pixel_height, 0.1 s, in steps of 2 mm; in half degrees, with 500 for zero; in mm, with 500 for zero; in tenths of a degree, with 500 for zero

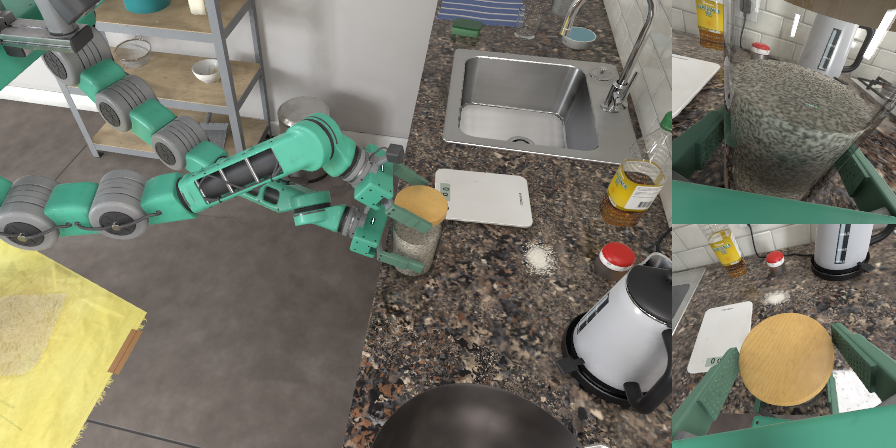R 153 667 655, 82 58 -5, -6 0 -100, 104. L 169 789 651, 94 18 -29, -30 0 -95, 99. Base. Camera 1756, -1 74 67, 100 1 0

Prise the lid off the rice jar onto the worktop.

R421202545500500500481 L421245483500500500486
